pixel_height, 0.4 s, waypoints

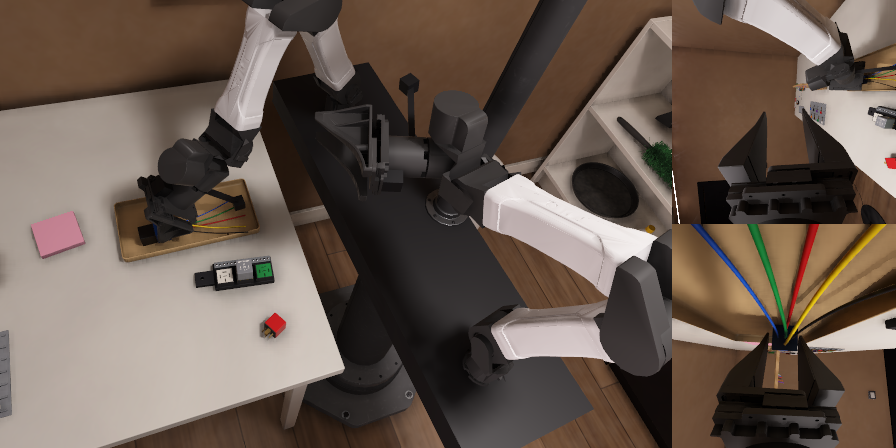R -218 867 514, -70 66 -28, 36 -2 -93, 40. L 54 544 513, -99 11 4, 12 98 18, 48. Camera 891, 11 84 54, 99 -13 0

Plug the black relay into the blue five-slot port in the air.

R165223036502501497512 L322126347500500500500
